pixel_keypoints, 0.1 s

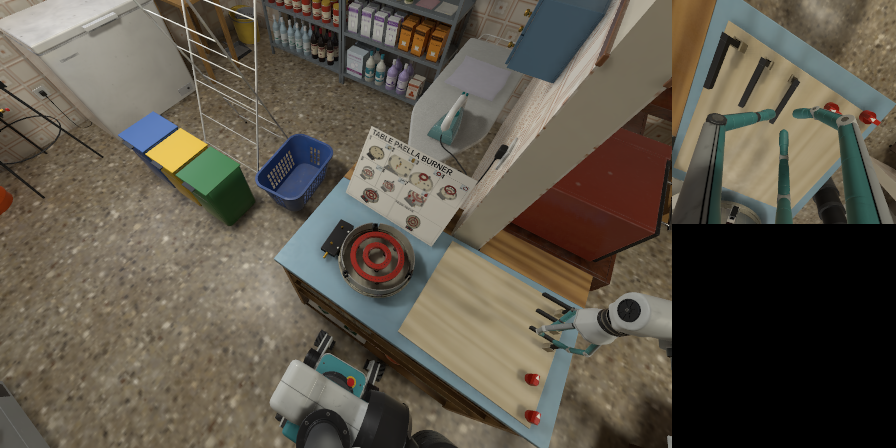R 628 323 791, 2 49 87, -58 72 -38, 31, tips 0 -22 199, 19 11 200, -19 11 199. Base. Camera 1799, -1 -48 -88

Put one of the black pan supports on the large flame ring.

R753663502723662499719679504t500500500i501500500m500500500 B500500500
